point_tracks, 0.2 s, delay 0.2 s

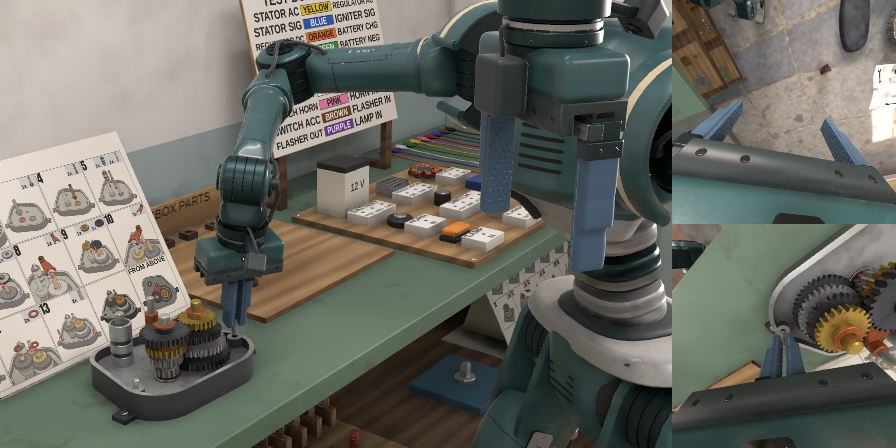R -140 127 1350, -12 88 47, -86 15 -49, 7. L 136 -2 662, 0 94 33, 33 31 -89, 110. Base. Camera 635, 0 -94 -33
0: (239.7, 239.4, 1.294)
1: (242.4, 313.1, 1.356)
2: (224.8, 316.8, 1.343)
10: (549.7, 41.7, 0.623)
11: (590.2, 252.5, 0.604)
12: (491.5, 192.4, 0.720)
base: (0.000, 0.000, 0.000)

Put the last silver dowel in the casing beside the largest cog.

0: (239.6, 242.1, 1.295)
1: (240.2, 316.1, 1.356)
2: (227.0, 318.9, 1.346)
